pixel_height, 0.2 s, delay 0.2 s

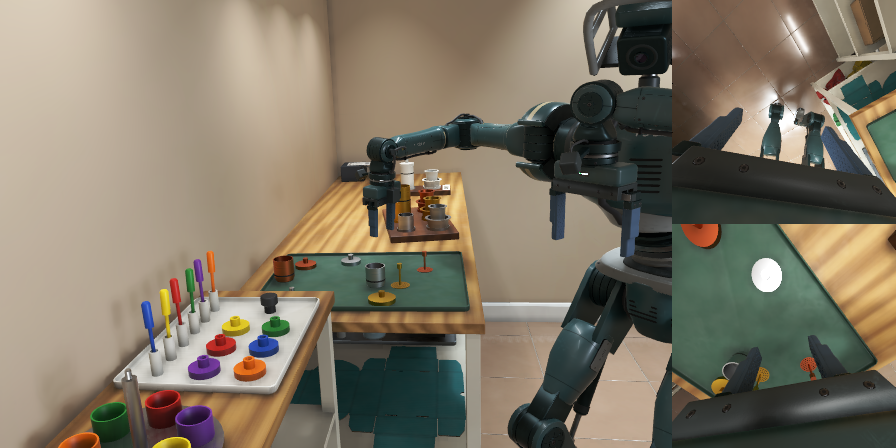R 94 422 1503, -4 100 3, 62 0 78, 66. L 376 285 877, 0 100 0, -53 0 85, 110. Base. Camera 536, -2 26 97, 100 7 0

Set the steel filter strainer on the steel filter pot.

R376243102497493497500 L590239252 B500500500
